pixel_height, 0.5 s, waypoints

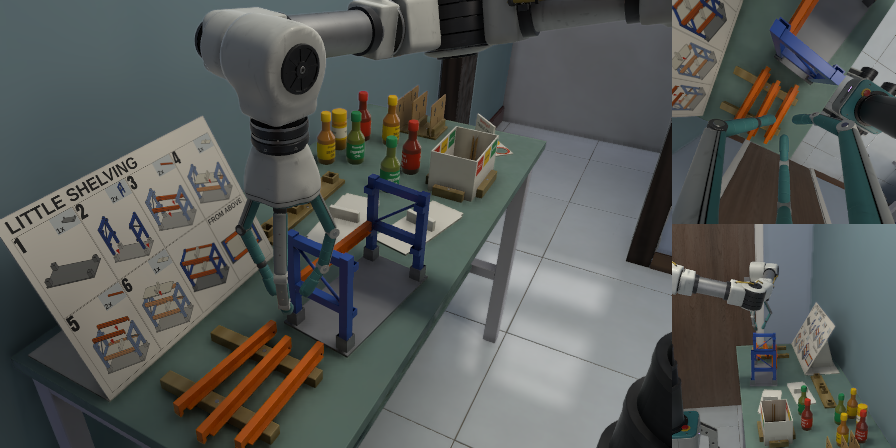R -58 470 566, 0 100 1, 85 0 -52, 29, tips 0 -21 200, 18 11 200, -18 11 199. Base. Camera 636, 0 55 84, 100 0 0

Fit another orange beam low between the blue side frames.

R283368066499499500499t500500500i500500500m500500500 B500500500
